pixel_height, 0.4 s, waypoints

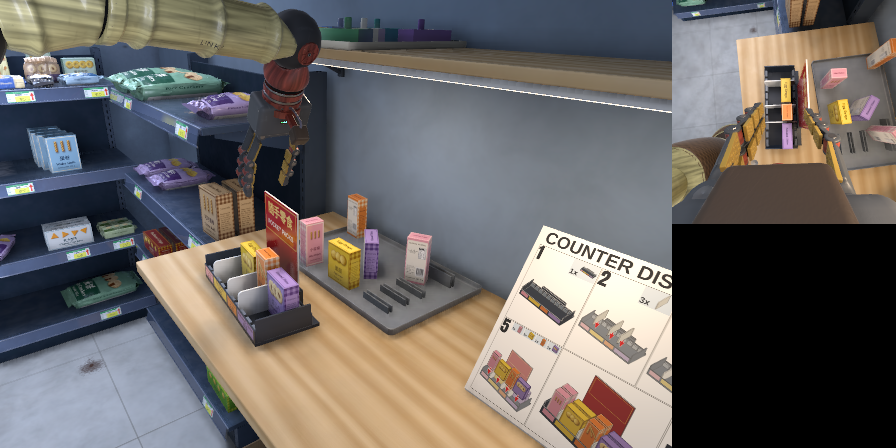R -126 272 847, -23 89 39, 85 -1 52, 65. Base. Camera 565, 1 39 92, 100 -2 0

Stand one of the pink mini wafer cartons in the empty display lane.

R307178262512515493500 B500500500
